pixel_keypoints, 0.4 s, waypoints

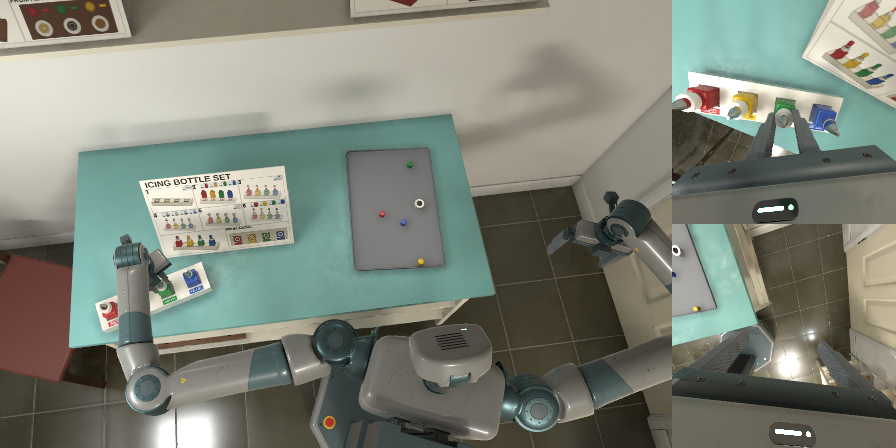R 644 85 1419, -2 37 93, 96 25 -8, 128. L -524 181 1586, -2 37 93, 75 -61 26, 31. Base. Camera 1659, 2 -36 -93

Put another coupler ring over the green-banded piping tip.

R759523500711535500766556500 L313572501334579502316599500 B500500500
